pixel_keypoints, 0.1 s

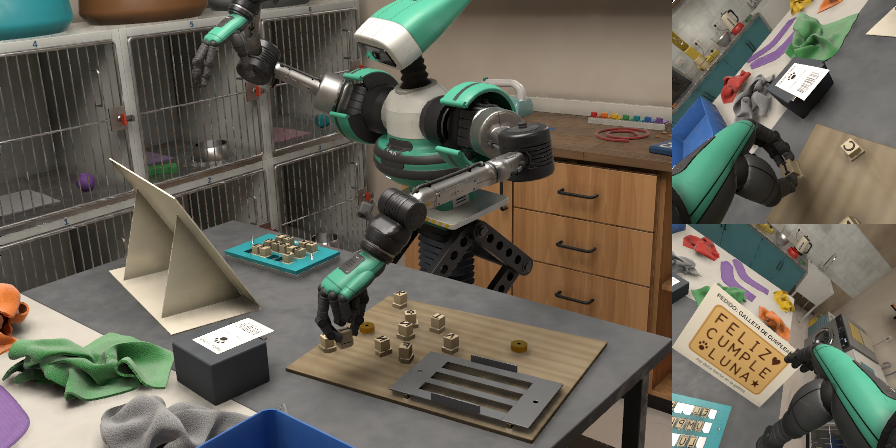R -240 -322 1783, 6 95 32, -83 23 -51, 96, tips 15 -12 123, 21 106 124, 4 106 125, -13 107 122, -28 104 102. L 14 174 1325, 5 95 31, 92 -17 36, 15, tips 15 -31 124, 24 -62 125, 7 -61 125, -9 -40 59, -21 -40 54. Base. Camera 667, -6 -95 -32

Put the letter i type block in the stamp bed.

R385198500 L492530539502627536491631540t502484495i499508497m499507497r499499498l500500499 B500500500
